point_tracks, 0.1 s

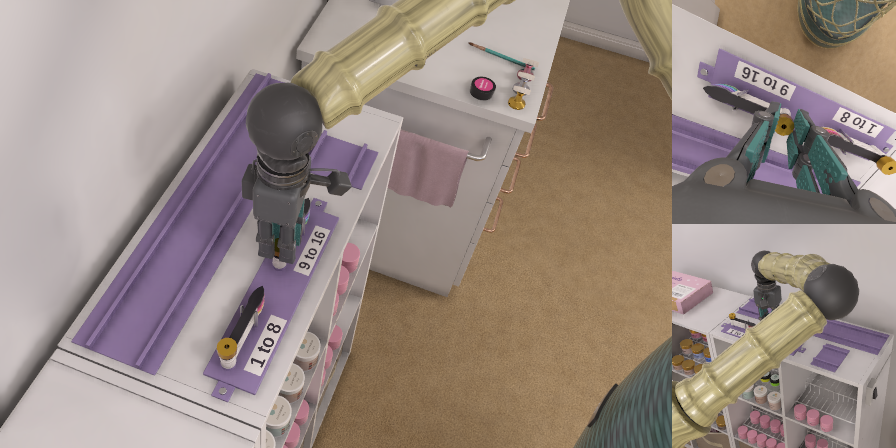R -78 24 978, -8 61 79, -23 76 -61, 21. Camera 862, 9 -60 -79
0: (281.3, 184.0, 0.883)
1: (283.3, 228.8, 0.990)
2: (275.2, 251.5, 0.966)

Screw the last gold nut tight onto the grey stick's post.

0: (281.4, 183.8, 0.882)
1: (284.2, 235.2, 0.982)
2: (274.5, 243.7, 0.972)
